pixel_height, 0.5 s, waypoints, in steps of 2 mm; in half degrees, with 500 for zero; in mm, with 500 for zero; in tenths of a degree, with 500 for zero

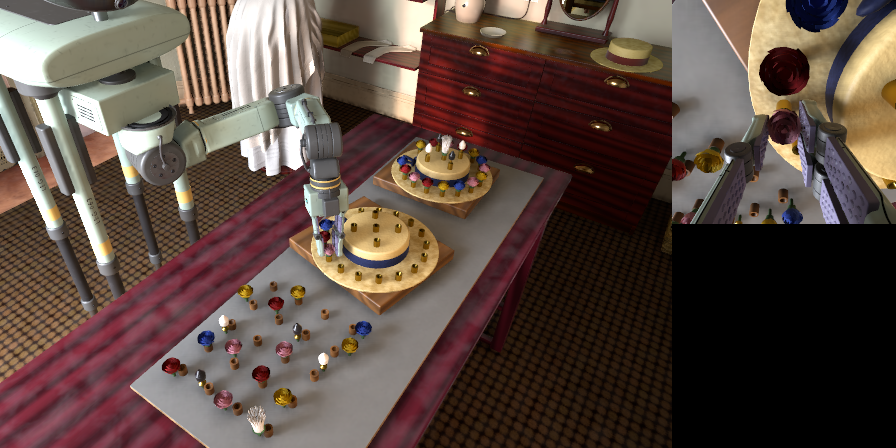R -9 741 836, 5 98 -17, 96 0 28, 24. Base. Camera 1639, 1 63 78, 100 -1 0

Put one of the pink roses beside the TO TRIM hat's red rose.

R328245449500500500514 B500500500
